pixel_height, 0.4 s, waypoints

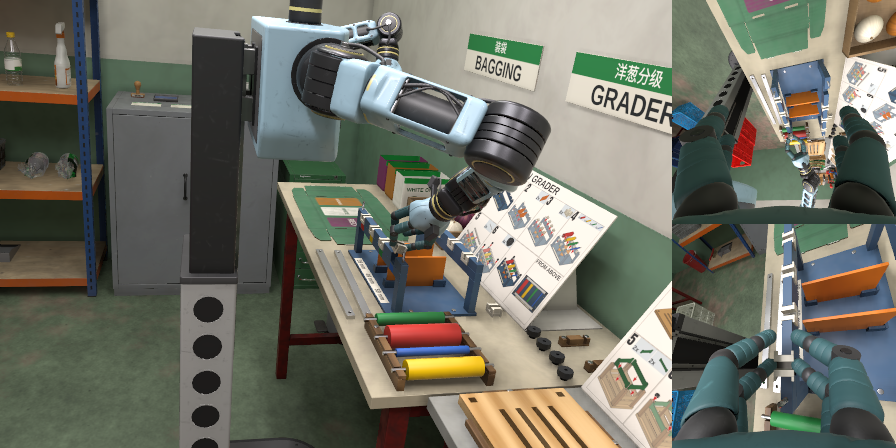R 186 459 1190, -42 71 57, 91 35 23, 14, tips 19 -15 131, 19 15 131, -19 16 131, -19 -16 131. L 149 260 1579, 0 92 -39, 100 0 -1, 112, tips 19 66 131, 19 -66 131, -19 -66 131, -19 66 131. Base. Camera 620, 3 35 94, 100 -10 0

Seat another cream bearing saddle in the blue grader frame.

R401236161502500494500t500500499i500500500m500492498r500508498 L382110360500500500500 B500500500
